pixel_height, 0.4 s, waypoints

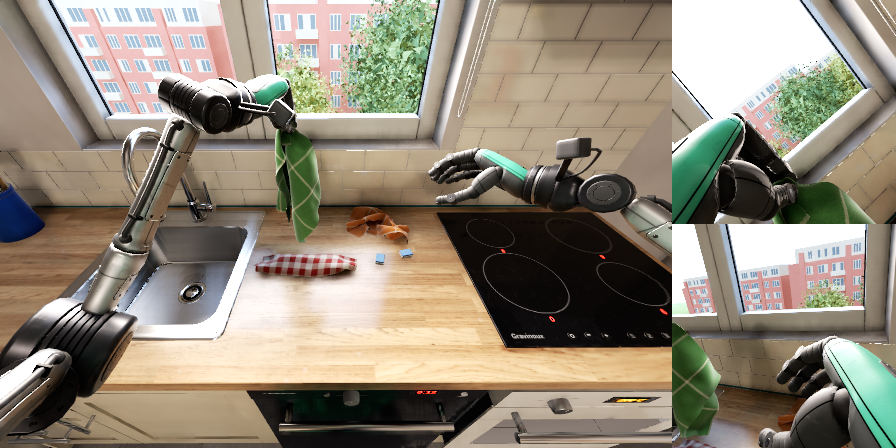R 198 250 422, -77 60 22, 0 -35 94, 47, tips 15 16 124, 21 78 125, 4 78 125, -13 78 122, -27 80 109. L -89 167 524, 21 77 60, -27 64 -72, 0, tips 12 -37 125, 17 -50 125, 4 -49 126, -12 -47 122, -28 -48 109. Base. Head 0 39. Camera 733, 0 63 77, 100 0 0

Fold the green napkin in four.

R439185483500500500501i500501500m500500500r500499501l500500500 L284133564504500498500t506473490i503515494m501508496r500500500l500500500 E501500
